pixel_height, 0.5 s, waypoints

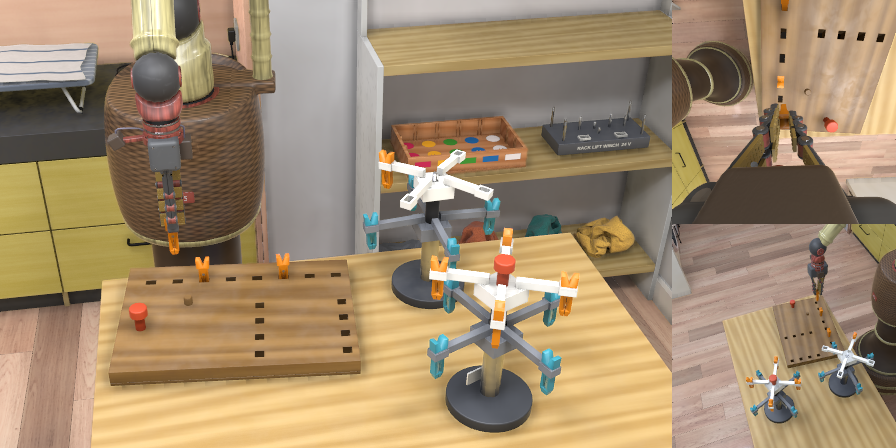R -300 882 1400, 0 100 0, 17 0 -99, 13. Camera 1059, 0 54 84, 100 0 0

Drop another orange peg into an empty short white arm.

R265180267501466498496
